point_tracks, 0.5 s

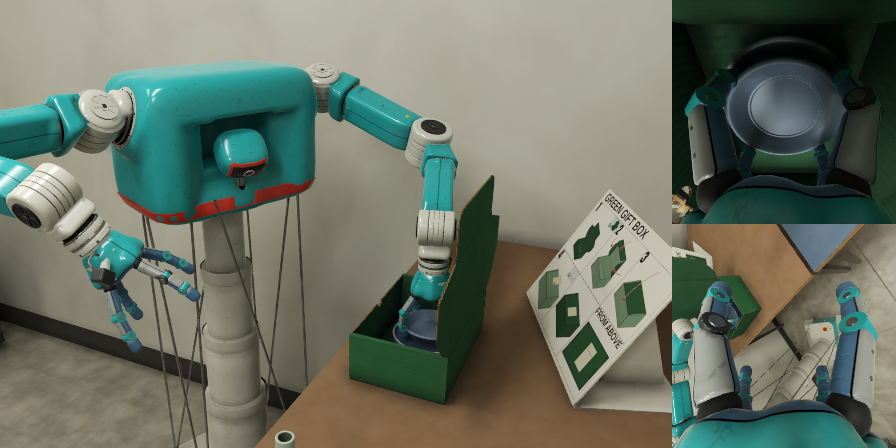R -248 115 878, 60 70 40, -73 27 63, 126, tips 0 -73 123, 72 0 123, 0 72 123, -72 0 123. L 189 206 1239, 0 93 37, 95 -12 30, 108, tips 0 66 124, 60 0 123, 0 -55 124, -61 0 123. Base. Camera 1524, 0 -93 -36
0: (98.8, 246.0, 0.831)
1: (191.5, 293.2, 0.832)
2: (135.1, 312.2, 0.924)
3: (0.000, -0.073, 0.123)
4: (0.072, 0.000, 0.123)
5: (0.000, 0.072, 0.123)
6: (-0.072, 0.000, 0.123)
10: (432.2, 271.8, 1.194)
11: (456.8, 319.9, 1.258)
12: (399.9, 330.8, 1.219)
13: (0.000, 0.066, 0.124)
14: (0.060, 0.000, 0.123)
15: (0.000, -0.055, 0.124)
16: (-0.061, 0.000, 0.123)
base: (0.000, 0.000, 0.000)

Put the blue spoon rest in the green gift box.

0: (98.9, 246.1, 0.831)
1: (191.6, 293.3, 0.832)
2: (135.1, 312.3, 0.924)
10: (432.4, 272.0, 1.195)
11: (458.9, 319.8, 1.260)
12: (397.7, 331.4, 1.219)
13: (0.000, 0.071, 0.123)
14: (0.066, 0.000, 0.123)
15: (0.000, -0.062, 0.124)
16: (-0.067, 0.000, 0.123)
